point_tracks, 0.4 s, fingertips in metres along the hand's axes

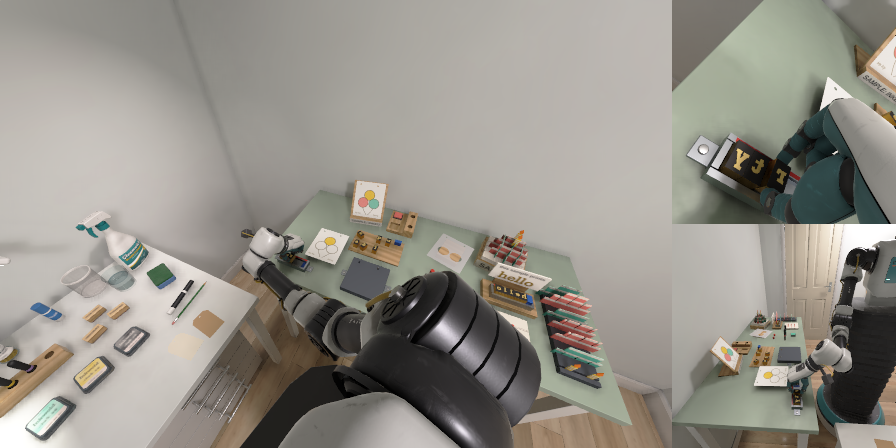R -173 122 860, 0 72 70, 41 -63 66, 13, tips 16 27 124, 16 65 125, 6 45 62, -10 43 56, -22 42 50. Base. Head -51 44. Camera 1531, 0 -72 -70
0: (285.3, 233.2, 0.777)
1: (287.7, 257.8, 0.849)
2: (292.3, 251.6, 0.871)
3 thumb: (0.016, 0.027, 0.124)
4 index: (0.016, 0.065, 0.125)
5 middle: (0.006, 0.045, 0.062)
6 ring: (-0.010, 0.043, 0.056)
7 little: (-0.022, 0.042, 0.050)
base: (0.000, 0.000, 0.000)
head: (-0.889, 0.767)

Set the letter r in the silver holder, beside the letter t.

0: (284.9, 234.9, 0.784)
1: (288.4, 258.0, 0.861)
2: (291.2, 254.2, 0.874)
3 thumb: (0.017, 0.040, 0.121)
4 index: (0.017, 0.053, 0.122)
5 middle: (0.006, 0.045, 0.063)
7 little: (-0.021, 0.041, 0.051)
head: (-0.888, 0.767)
